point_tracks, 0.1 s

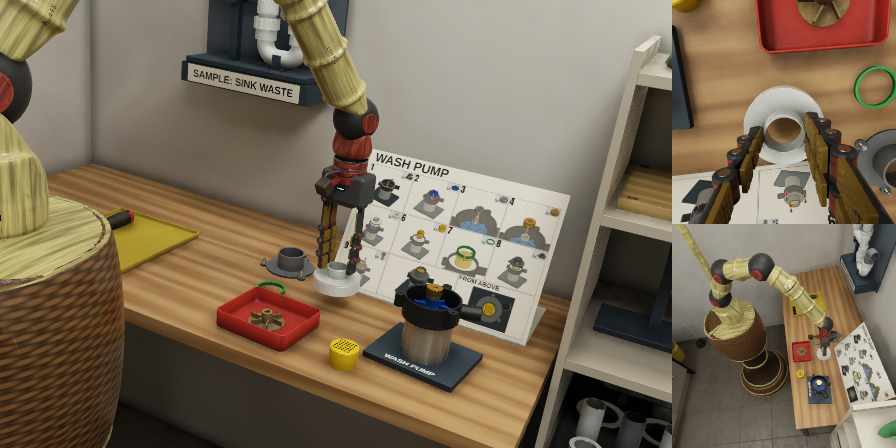R 6 69 1402, -11 93 36, -84 -27 46, 42. Base. Camera 666, 11 -93 -36
0: (345.2, 200.0, 1.359)
1: (352.1, 263.6, 1.388)
2: (324.7, 253.9, 1.416)
base: (0.000, 0.000, 0.000)

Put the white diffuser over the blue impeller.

0: (363.8, 184.2, 1.319)
1: (369.2, 249.6, 1.349)
2: (342.8, 240.7, 1.375)
